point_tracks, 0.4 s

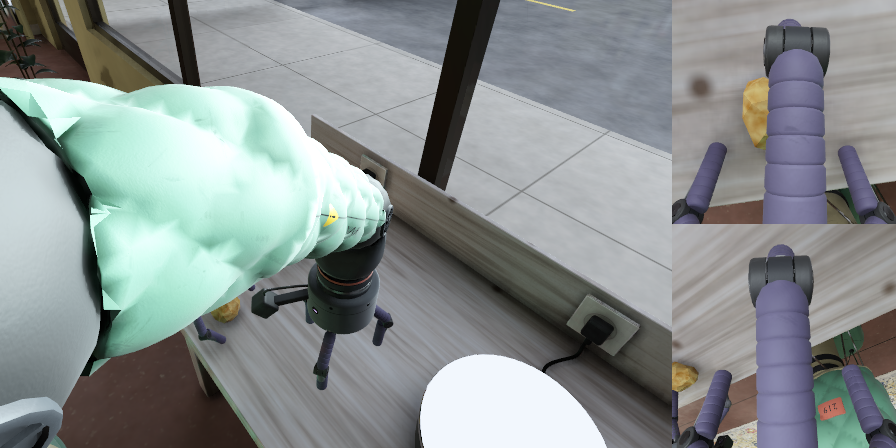R 1 171 559, -6 76 65, 66 52 -55, 102. L -194 151 723, 35 51 78, 84 20 -51, 102. Camera 622, 6 -76 -65
0: (341.7, 290.7, 0.481)
1: (308.0, 318.6, 0.592)
2: (366.4, 379.8, 0.525)
10: (182.3, 280.3, 0.630)
11: (250.7, 318.6, 0.692)
12: (203.0, 297.5, 0.755)

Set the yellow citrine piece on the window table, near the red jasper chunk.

0: (341.5, 290.8, 0.481)
1: (308.0, 318.5, 0.592)
2: (366.3, 379.8, 0.525)
10: (180.1, 274.4, 0.620)
11: (249.8, 313.7, 0.683)
12: (201.6, 292.7, 0.745)
